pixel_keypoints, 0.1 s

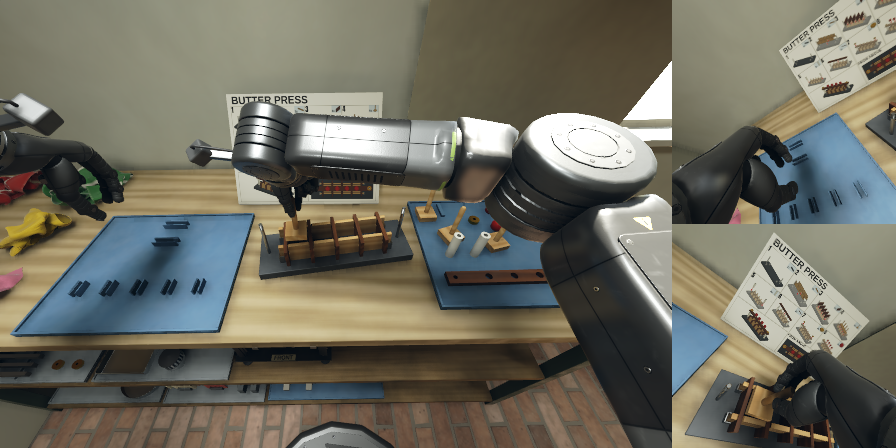R -88 -34 506, 1 70 72, 7 -71 70, 4, tips 15 36 125, 24 56 125, 6 55 126, -10 41 61, -21 40 55. L -372 -32 400, 1 70 72, 16 70 -69, 26, tips 15 -26 124, 24 -67 126, 7 -68 125, -10 -40 66, -21 -39 60. Base. Head 6 37. Camera 497, -1 -70 -72

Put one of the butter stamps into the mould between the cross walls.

R447398503456480508457471499t500506499i499498499m500497499r500500500l500500500 L205361500263481504275456496t500501500i500500500m500500500r500500500l500500499 B500500500
